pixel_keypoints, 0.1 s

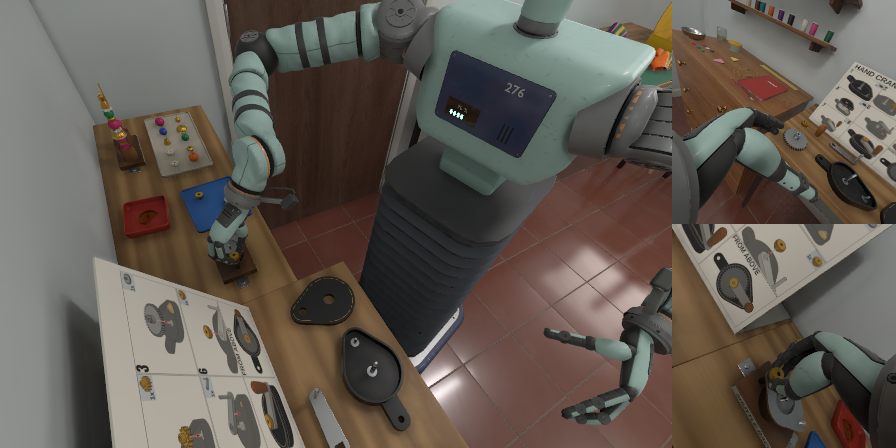R -199 59 644, -6 65 76, -68 53 -50, 10, tips 12 27 104, 21 51 105, 6 50 105. L 306 200 450, -92 16 37, 6 -86 50, 81, tips 13 10 103, 18 -89 104, 3 -89 105. Base. Camera 601, 8 -65 -76

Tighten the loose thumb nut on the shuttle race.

R385482499402542491392545506t503511496i498493497m500494497 L837719500 B500500500
